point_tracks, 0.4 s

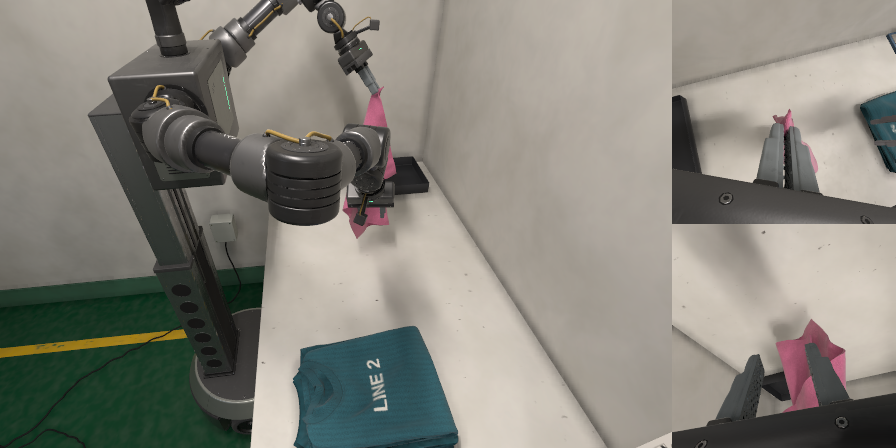R 95 -29 915, 13 42 90, -99 0 14, 42. L 108 -381 973, 57 75 35, -39 62 -69, 4. Base. Camera 875, -3 -79 -61
0: (369.2, 188.7, 0.807)
1: (382.8, 211.8, 0.910)
2: (359.4, 211.9, 0.919)
10: (349.7, 48.3, 0.931)
11: (372.0, 89.1, 0.965)
12: (374.7, 86.2, 0.981)
base: (0.000, 0.000, 0.000)

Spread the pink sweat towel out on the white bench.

0: (371.1, 186.5, 0.828)
1: (382.9, 203.6, 0.939)
2: (358.7, 203.8, 0.946)
10: (347.3, 45.9, 0.956)
11: (367.7, 86.5, 0.984)
12: (370.9, 84.2, 0.996)
